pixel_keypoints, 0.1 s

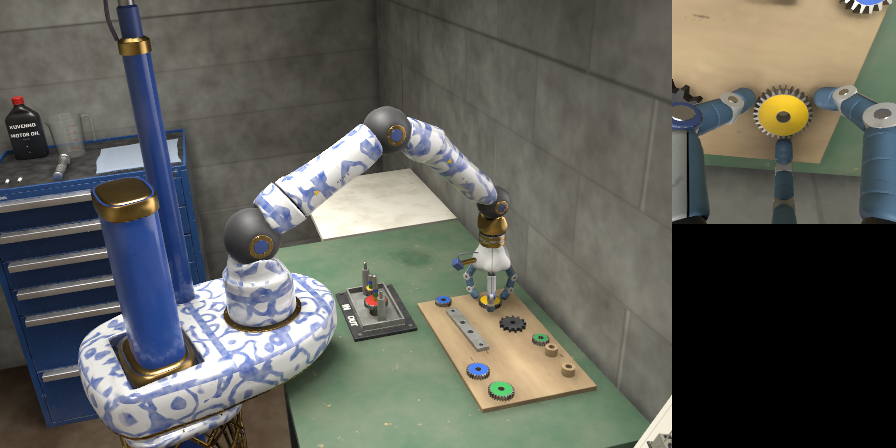R 368 177 1606, 7 90 43, 17 -44 88, 58, tips 0 -37 147, 32 19 147, -32 18 146. Base. Camera 891, -7 -90 -42

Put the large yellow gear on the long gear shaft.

R653545501652622503651599498t500505500i497497500m503498500 B500500500
